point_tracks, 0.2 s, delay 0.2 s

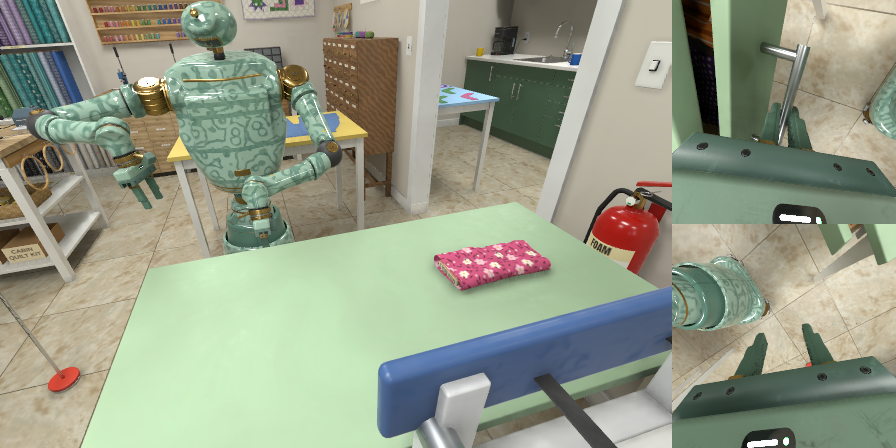R -559 -73 1009, 22 82 53, -10 56 -82, 50. L -218 100 1059, 14 97 17, -21 -14 97, 12. Base. Camera 1338, -5 -86 -51
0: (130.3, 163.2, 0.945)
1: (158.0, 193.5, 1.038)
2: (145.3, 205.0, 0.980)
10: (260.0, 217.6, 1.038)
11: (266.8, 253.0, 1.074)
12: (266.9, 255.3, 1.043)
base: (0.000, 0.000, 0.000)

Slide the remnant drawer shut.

0: (130.0, 163.5, 0.944)
1: (157.8, 193.8, 1.037)
2: (145.1, 205.3, 0.980)
10: (260.1, 221.2, 1.021)
11: (267.0, 258.3, 1.044)
12: (267.0, 259.5, 1.025)
